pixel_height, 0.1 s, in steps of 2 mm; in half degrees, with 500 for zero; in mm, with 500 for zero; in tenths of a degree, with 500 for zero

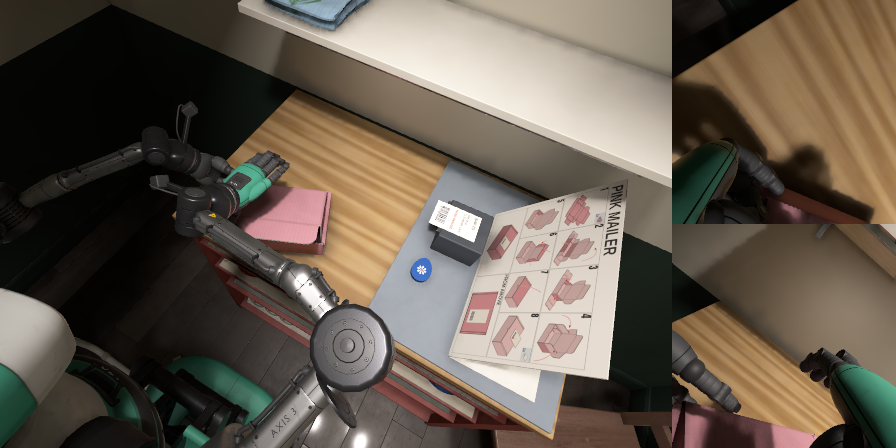R -142 629 436, 13 95 27, 45 -30 84, 96, tips 22 -34 108, 21 130 107, 4 130 108, -12 130 104, -31 124 84. L -177 696 519, 91 35 -21, 18 -81 -56, 46, tips 15 -3 124, 13 -84 125, 7 -44 74, -10 -40 66, -21 -39 59. Base. Camera 1640, 5 87 50, 100 -6 0

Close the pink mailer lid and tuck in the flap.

R255192506500500500500t496498499i500500500m499500500r500500500l500500500 L248180472500500500503t500499500i502494500r500500500l500500500
